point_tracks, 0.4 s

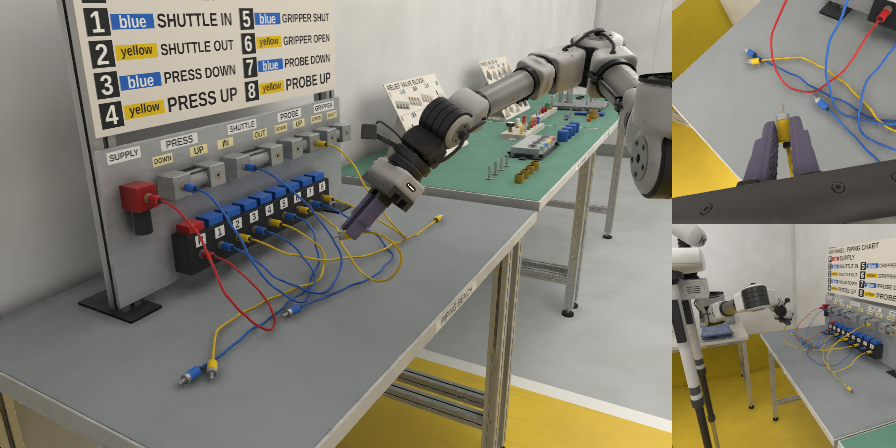R 26 7 926, -66 75 4, -30 -31 90, 14. Base. Camera 488, -3 -94 -33
0: (400.9, 171.1, 0.921)
1: (354.7, 231.1, 0.910)
2: (347.9, 224.4, 0.941)
base: (0.000, 0.000, 0.000)

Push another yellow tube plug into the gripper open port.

0: (429.1, 142.2, 0.965)
1: (380.6, 195.9, 0.972)
2: (378.0, 192.5, 0.991)
